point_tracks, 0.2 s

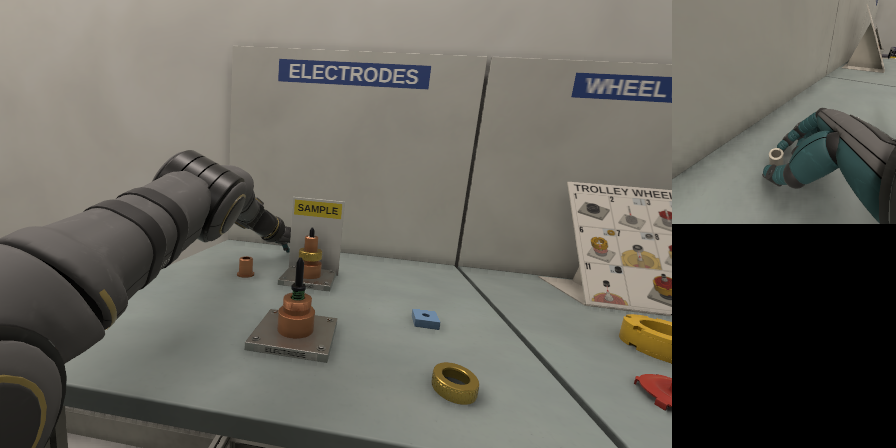R -114 72 841, -10 57 81, 99 2 11, 14, tips 13 21 105, 13 58 105, 5 37 63. Base. Camera 1087, 9 -98 -17
0: (293.9, 224.1, 0.744)
1: (288.1, 248.6, 0.839)
2: (300.3, 248.7, 0.843)
3: (0.013, 0.021, 0.105)
4: (0.013, 0.058, 0.105)
5: (0.005, 0.037, 0.063)
base: (0.000, 0.000, 0.000)

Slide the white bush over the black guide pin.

0: (293.9, 224.1, 0.744)
1: (289.3, 248.6, 0.840)
2: (299.2, 248.7, 0.843)
3: (0.013, 0.026, 0.105)
4: (0.013, 0.053, 0.105)
base: (0.000, 0.000, 0.001)
